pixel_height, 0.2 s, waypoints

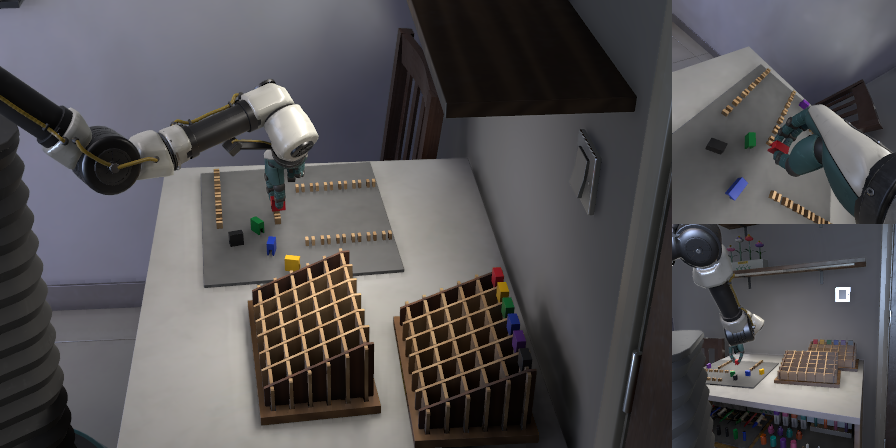R -118 984 1679, -2 100 4, -18 -4 98, 9, tips 15 33 124, 24 57 125, 6 57 125, -10 41 57, -22 41 52. Base. Camera 1067, -1 53 85, 100 1 0

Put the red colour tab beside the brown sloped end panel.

R285200096500525500491t502516495i498492497m500494497r500500500l500501499
